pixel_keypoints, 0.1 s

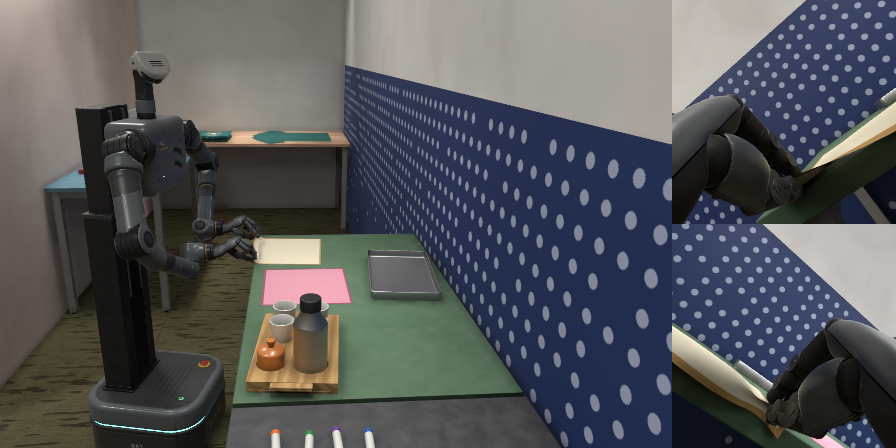R -305 119 1941, 81 53 24, 58 -79 -20, 0, tips 16 36 125, 24 50 125, 6 52 126, -13 40 63. L -326 46 2165, 81 53 24, -58 79 21, 0, tips 17 -36 124, 24 -50 125, 6 -48 125, -13 -40 66. Base. Camera 736, 2 -95 -31

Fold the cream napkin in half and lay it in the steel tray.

R389518499t502516495i499493497m500493497r500500498 L396489499t500492499i500502499m500501500r500500500 B500500500
